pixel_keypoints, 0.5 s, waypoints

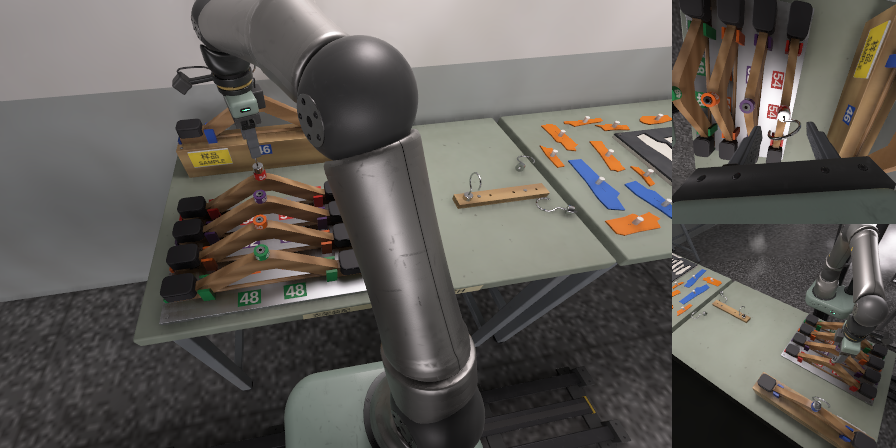R -183 -176 642, 0 62 79, -42 -71 56, 62. Base. Camera 627, 0 -62 -79

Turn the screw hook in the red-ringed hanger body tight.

R400296500421376536408377465 B500500500
